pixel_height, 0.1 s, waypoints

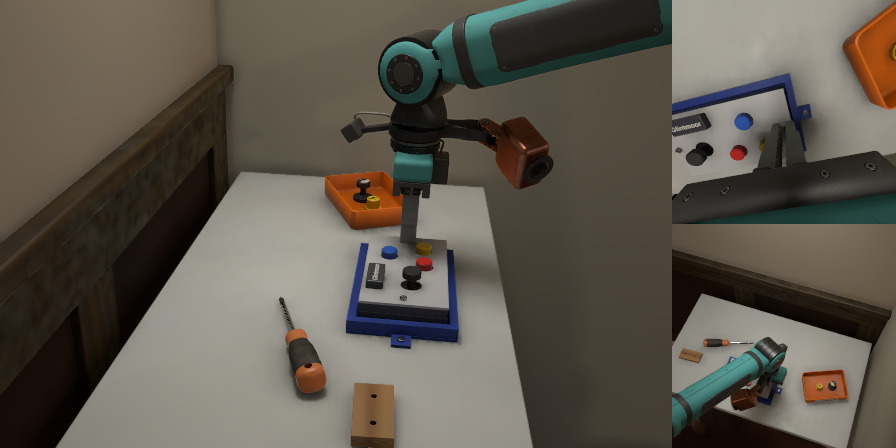R 109 418 889, 0 100 0, 13 0 99, 7. Camera 470, 1 42 91, 100 -3 0

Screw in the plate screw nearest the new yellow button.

R408231052500499500510
